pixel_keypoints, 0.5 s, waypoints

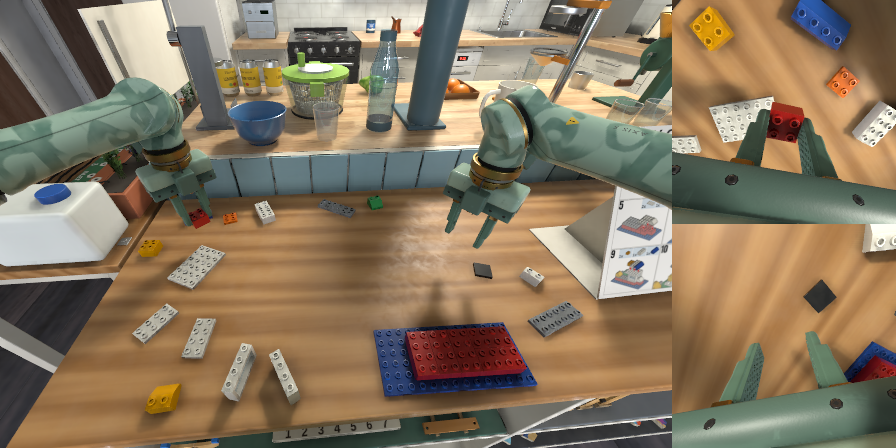R 243 18 501, -1 74 67, 70 48 -53, 45. L -285 -19 544, -1 74 67, 71 -47 53, 30. Base. Head 10 42. Camera 436, 0 -74 -67

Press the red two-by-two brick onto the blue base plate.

R651431499 L400425414427504409405508445 B500500500
